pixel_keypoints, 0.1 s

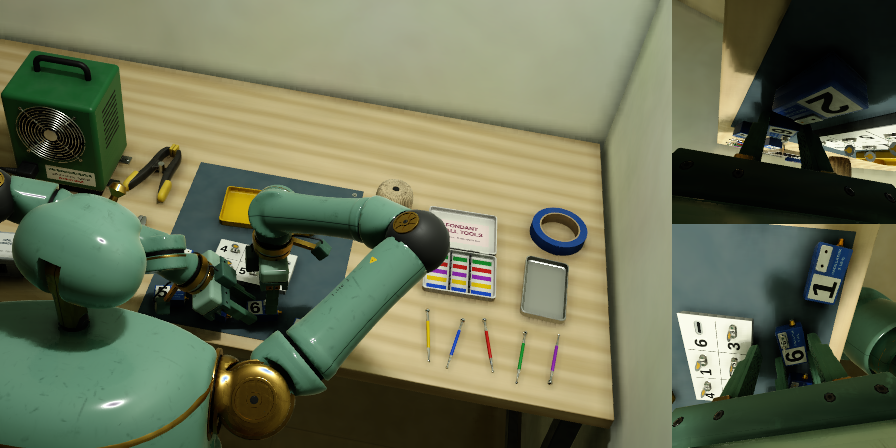R -118 125 1636, -9 70 71, 12 71 -69, 56. L -158 152 1644, 61 49 62, -13 -72 68, 34. Camera 1310, 9 -70 -71

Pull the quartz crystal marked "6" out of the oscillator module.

R436538503432587499435624507 L365579500411612498413639503
